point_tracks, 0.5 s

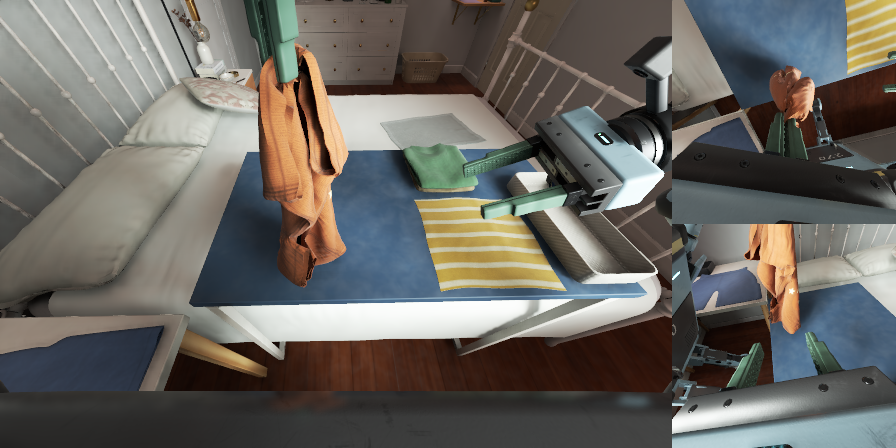R 186 -46 285, -88 26 40, 0 -83 55, 60. L -49 -141 195, 0 63 78, 87 38 -31, 3. Base. Head 0 52. Camera 1231, 0 -62 -78
0: (610.7, 150.1, 0.237)
1: (493.8, 212.2, 0.262)
2: (471.0, 165.2, 0.307)
10: (226.7, -251.9, 0.102)
11: (289.1, 63.8, 0.192)
12: (268.1, 59.5, 0.199)
base: (0.000, 0.000, 0.000)
head: (0.000, 0.900)

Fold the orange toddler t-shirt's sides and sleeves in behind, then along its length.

0: (613.0, 150.5, 0.235)
1: (495.0, 213.0, 0.261)
2: (471.9, 165.5, 0.305)
10: (224.3, -261.3, 0.099)
11: (289.2, 63.2, 0.189)
12: (267.0, 58.7, 0.197)
base: (0.032, 0.000, 0.000)
